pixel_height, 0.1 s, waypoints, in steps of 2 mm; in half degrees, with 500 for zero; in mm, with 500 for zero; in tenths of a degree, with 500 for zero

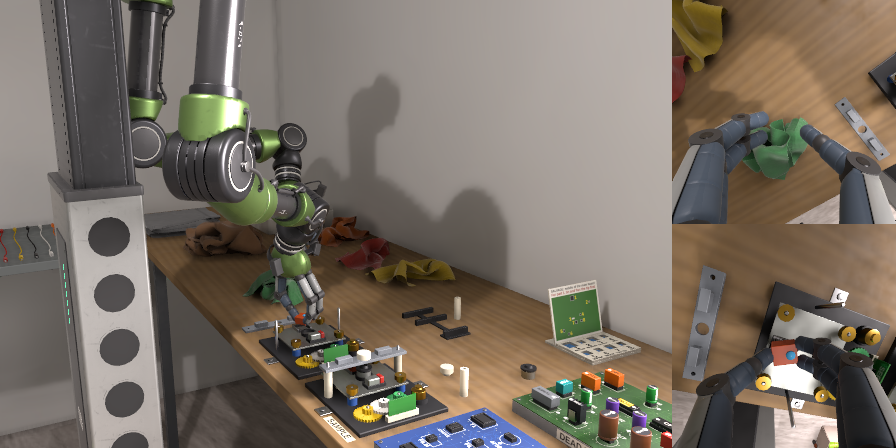R -77 473 1267, 19 98 3, 77 -13 -62, 22, tips 0 -19 146, 12 20 146, -12 20 147. L -77 383 1498, 26 96 9, -28 16 -95, 34, tips 0 26 145, 12 -25 146, -12 -25 147. Base. Camera 1330, 0 22 98, 100 2 0

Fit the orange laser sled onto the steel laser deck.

R300313429492532511486t500514495i500491497m500490497 L305242473500500500499t500500500i500500500m500500500 B500500500
